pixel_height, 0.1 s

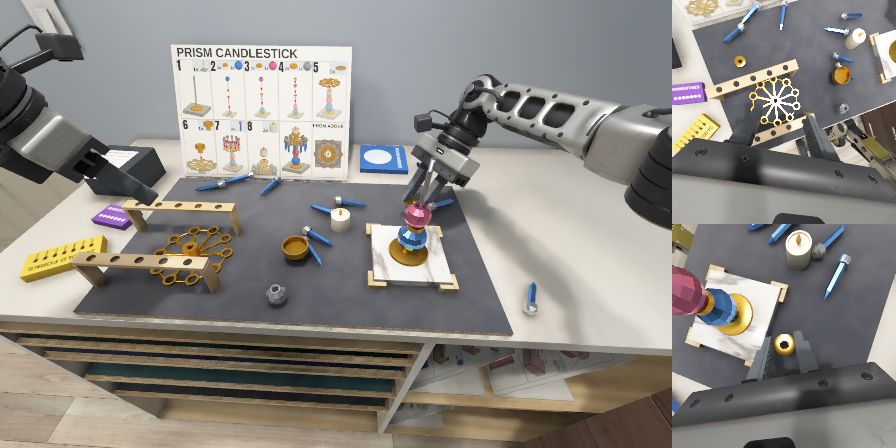R 155 351 429, -45 87 -22, -45 0 89, 28. L -273 220 301, 24 91 35, 82 0 -57, 58. Base. Head 3 44. Camera 410, 0 69 72, 100 0 0

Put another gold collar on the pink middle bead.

R419181115500500500491 L130185191 B500500500
